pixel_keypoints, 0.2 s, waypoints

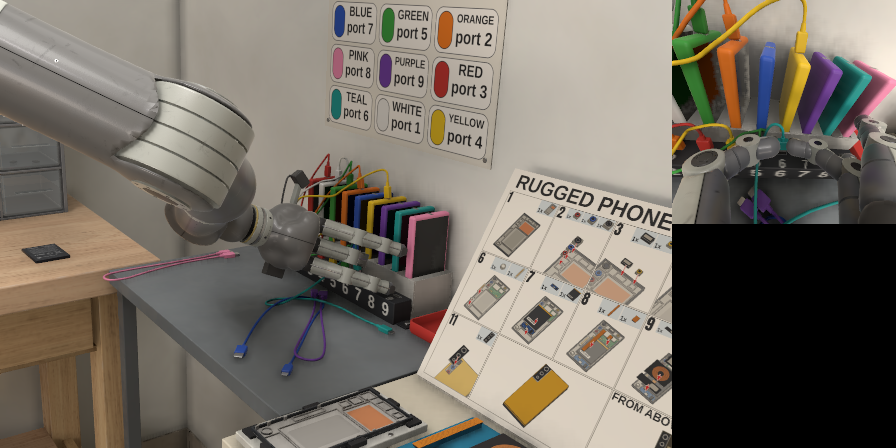R 30 54 1233, 80 27 54, 53 13 -84, 7, tips 0 -17 159, 30 99 175, 0 13 161, -30 95 176. Base. Camera 473, 4 -96 -29

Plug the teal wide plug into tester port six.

R457516500515545498521548502t500512493i500500500m500482488 B500500500
